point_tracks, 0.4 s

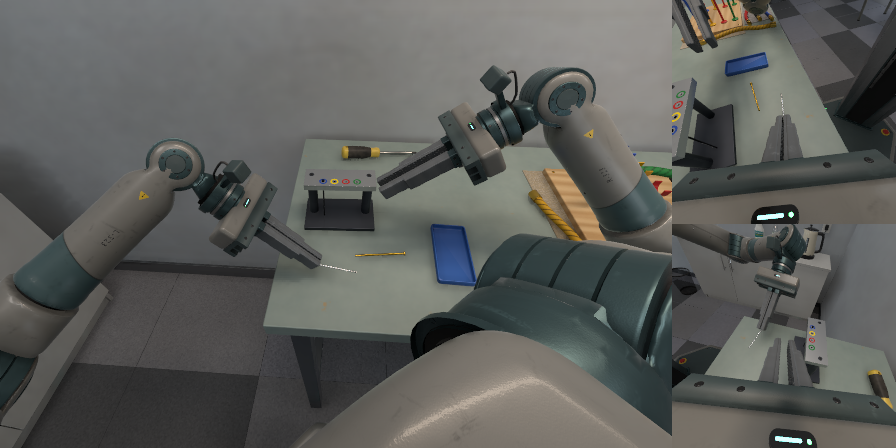R 87 -65 523, -82 42 39, -7 -75 66, 13. L -42 62 549, 72 56 40, -22 73 -64, 2. Camera 1309, 0 -66 -75
0: (455.0, 147.9, 0.476)
1: (388.0, 191.3, 0.512)
2: (384.5, 178.4, 0.534)
10: (255.3, 219.6, 0.501)
11: (309.5, 263.1, 0.542)
12: (312.8, 253.2, 0.556)

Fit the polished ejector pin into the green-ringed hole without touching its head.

0: (455.1, 148.7, 0.476)
1: (388.1, 192.0, 0.513)
2: (384.5, 179.1, 0.534)
10: (250.6, 202.8, 0.472)
11: (308.4, 249.7, 0.514)
12: (311.6, 240.5, 0.526)
